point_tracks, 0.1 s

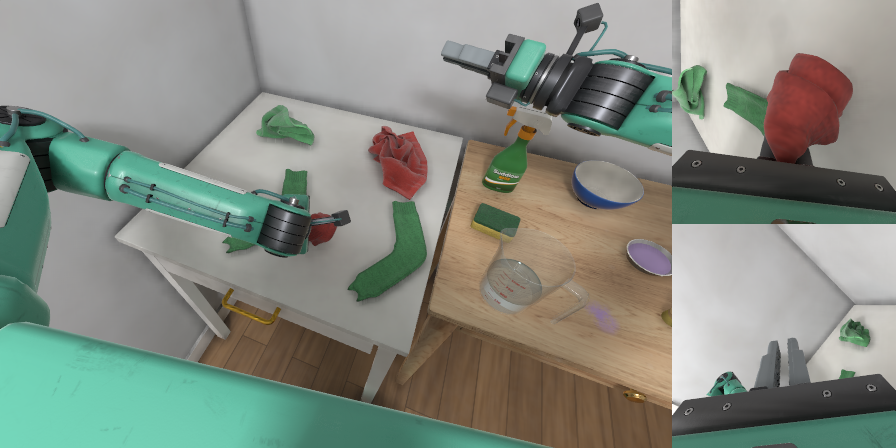R 177 -260 480, -79 -49 38, 47 -8 88, 10. L -74 -7 706, 3 -7 100, -3 100 7, 8. Base. Head 12 52. Camera 1374, 0 -61 -79
0: (532.2, 76.5, 0.435)
1: (449.8, 47.9, 0.467)
2: (452.8, 55.7, 0.494)
10: (292.9, 223.7, 0.586)
11: (301.7, 226.2, 0.707)
12: (302.0, 213.7, 0.705)
base: (0.000, 0.000, 0.000)
head: (0.210, 0.907)

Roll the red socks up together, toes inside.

0: (532.1, 76.6, 0.435)
1: (449.8, 48.0, 0.467)
2: (452.7, 55.8, 0.494)
10: (292.9, 233.5, 0.594)
11: (301.3, 233.9, 0.714)
12: (301.6, 222.1, 0.713)
